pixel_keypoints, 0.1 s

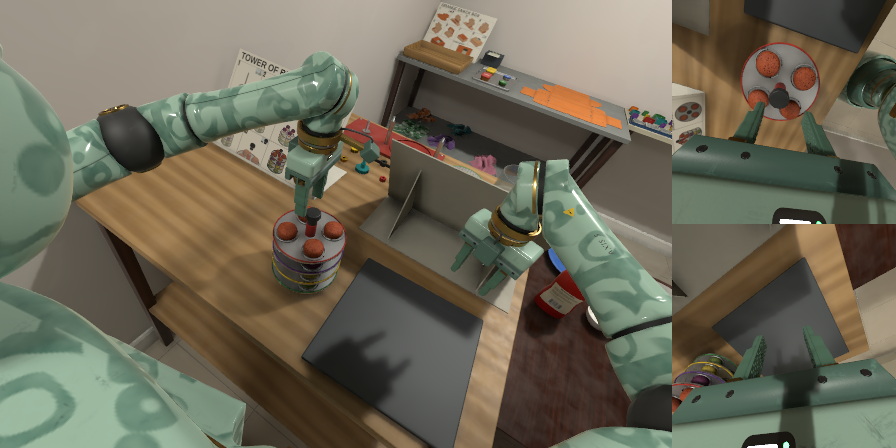R 250 97 576, -16 70 70, 63 62 -47, 52. L -49 -45 581, -17 69 70, -45 58 -68, 52. Base. Camera 605, 16 -70 -70

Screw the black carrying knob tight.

R669511500618557500650598500 L453364441437471448459439452 B500500500
